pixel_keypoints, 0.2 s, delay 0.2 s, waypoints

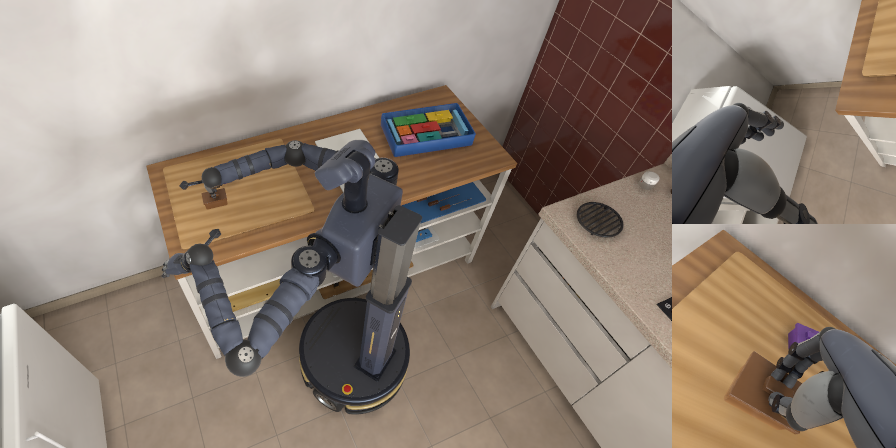R -486 -121 1894, -2 60 80, -32 -76 57, 10, tips 15 36 123, 23 61 125, 6 61 124, -10 40 59, -21 39 54. L -478 164 1543, -1 61 79, 91 33 -24, 96, tips 15 12 123, 21 -106 124, 4 -106 125, -13 -107 122, -28 -104 102. Base. Camera 1572, 1 -61 -79

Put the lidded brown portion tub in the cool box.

R390406511396440512395436509t503525489i498487495m500488494r500501499l500501498 L343543501367584500337565500 B500500500
